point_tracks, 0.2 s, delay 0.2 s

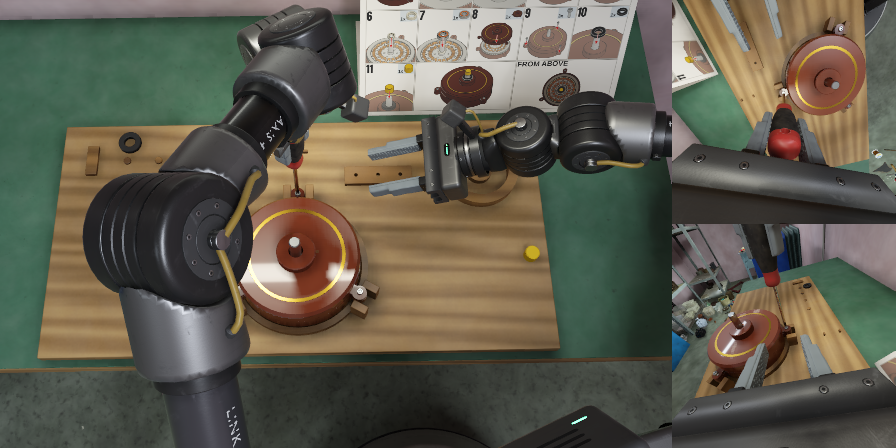R 60 -74 1050, -92 16 36, -2 -93 37, 46. L -58 -105 966, 0 37 93, -52 79 -32, 33. Base. Camera 1088, 0 -37 -93
0: (460.3, 154.1, 1.007)
1: (378.3, 191.9, 1.038)
2: (376.5, 149.7, 1.062)
10: (285.5, 93.4, 0.855)
11: (279.9, 157.8, 0.958)
12: (301.6, 127.1, 0.975)
base: (0.000, 0.000, 0.000)

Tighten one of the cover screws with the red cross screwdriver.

0: (460.5, 154.4, 1.006)
1: (378.4, 192.0, 1.037)
2: (376.6, 149.8, 1.062)
10: (285.3, 92.1, 0.853)
11: (293.1, 148.2, 0.961)
12: (288.9, 135.0, 0.968)
